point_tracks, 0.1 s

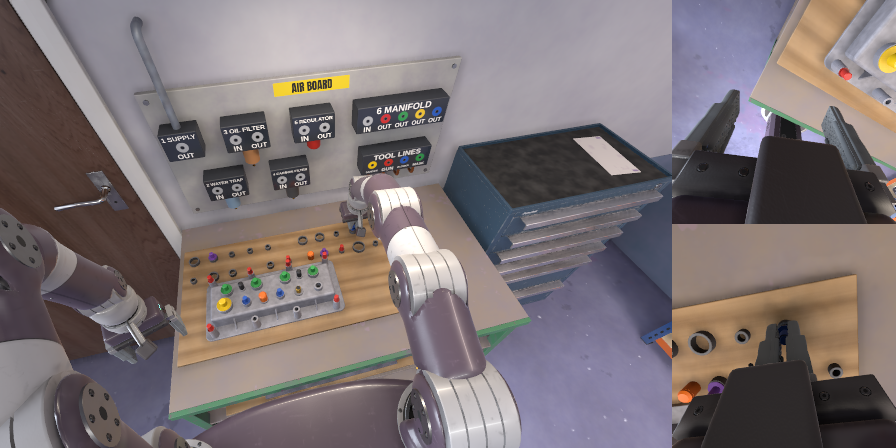R 56 -1 1047, -7 42 91, 97 -19 16, 10. L -382 251 681, 0 65 76, 83 -42 36, 94. Base. Camera 850, 0 -65 -76
0: (356.8, 205.4, 0.938)
1: (347.6, 223.4, 1.044)
2: (356.5, 221.7, 1.049)
10: (128.7, 316.7, 0.590)
11: (183.0, 326.2, 0.701)
12: (128.1, 355.9, 0.660)
base: (0.000, 0.000, 0.000)

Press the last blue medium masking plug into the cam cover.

0: (354.3, 202.3, 0.900)
1: (346.6, 221.3, 1.006)
2: (352.8, 220.0, 1.010)
10: (128.6, 316.8, 0.589)
11: (182.9, 326.3, 0.701)
12: (128.0, 356.0, 0.660)
